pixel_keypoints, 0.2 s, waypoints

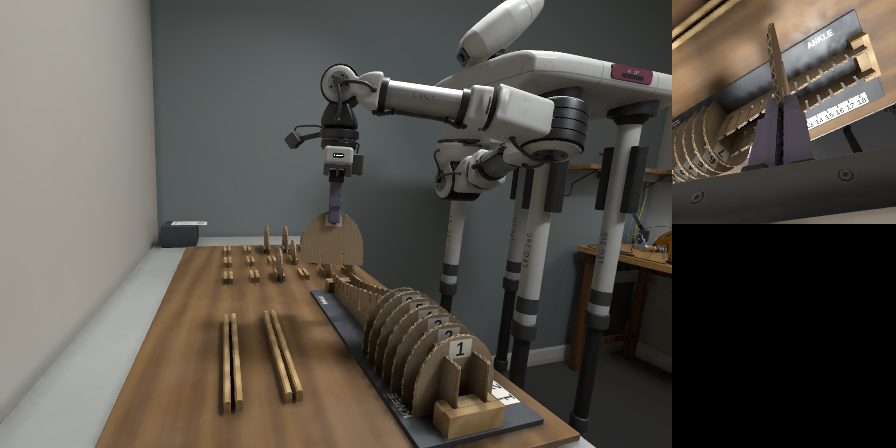R -3 -15 620, -6 99 16, -1 -16 99, 3. Base. Camera 286, 5 -99 -16

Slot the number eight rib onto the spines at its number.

R531382409528492416525489409 B500500500
